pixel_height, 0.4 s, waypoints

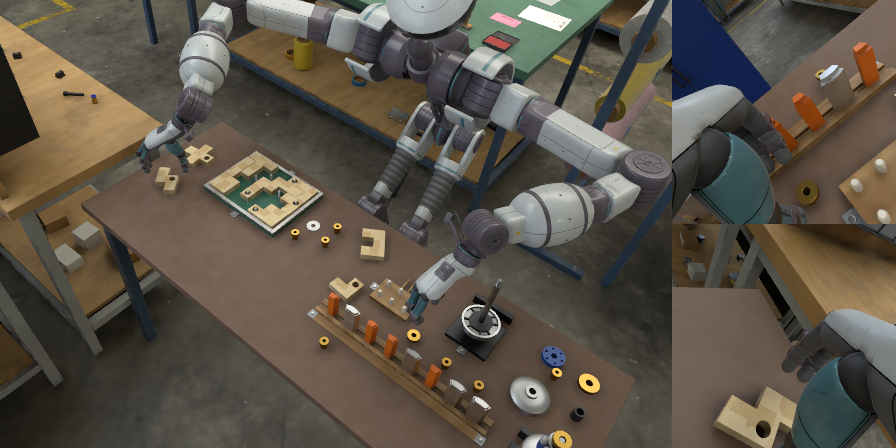R -464 1174 1295, 1 100 -1, -100 1 0, 95, tips 21 0 153, 30 116 155, 6 116 154. L 293 1128 773, 0 100 0, 76 0 64, 49, tips 21 -23 153, 30 -92 155, 5 -92 155. Base. Camera 1243, 4 73 68, 100 -6 0

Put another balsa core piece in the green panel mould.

R165168059501503501499t500500500i500500500m500500500 L425305116500500500501t500500500i500500500m500500500 B500500500
